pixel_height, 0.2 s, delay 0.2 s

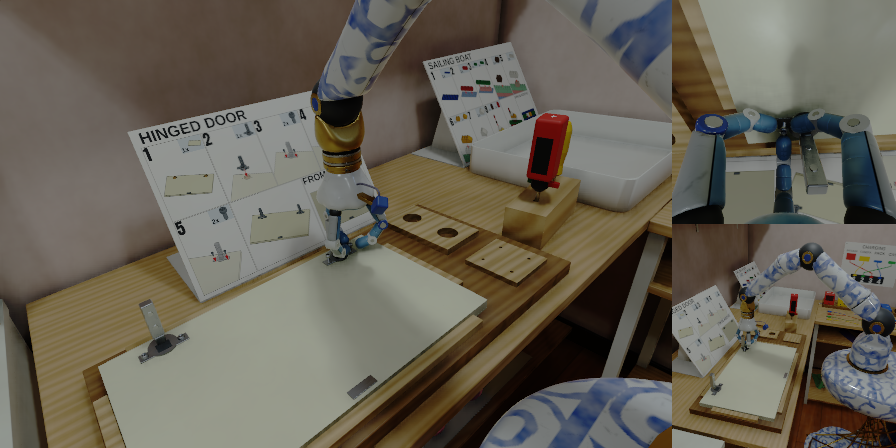R -8 369 589, 1 100 1, -100 1 -6, 18, tips 0 -17 133, 15 9 133, -15 8 133. Base. Camera 416, -4 48 88, 100 9 0

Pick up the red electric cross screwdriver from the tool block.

R351241059500500500503t500499500i501501500m499501500 B500500500
